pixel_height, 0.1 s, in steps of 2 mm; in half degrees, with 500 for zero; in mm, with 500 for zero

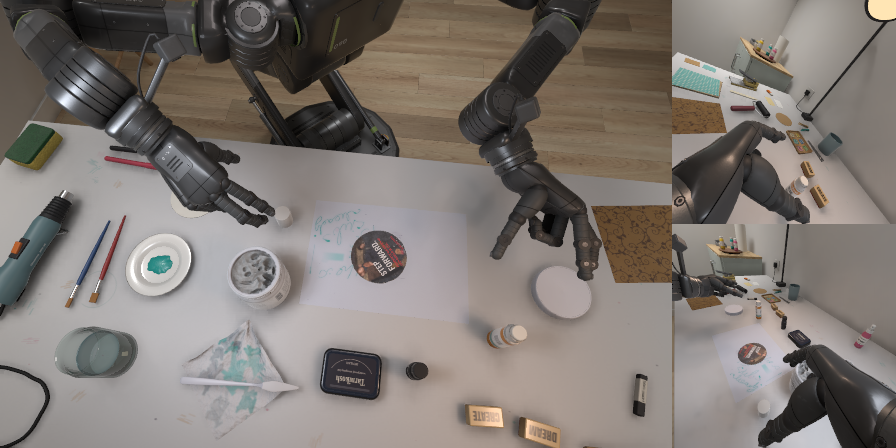R -155 468 274, 41 88 23, 50 0 -87, 96, tips 15 -12 123, 24 105 125, 6 107 126, -10 40 66, -22 39 59. L 265 477 150, -23 37 -90, -97 0 25, 96, tips 15 12 123, 24 -101 126, 6 -106 125, -10 -40 66, -21 -39 60. Camera 1381, -4 91 40, 100 4 0

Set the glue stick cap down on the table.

done
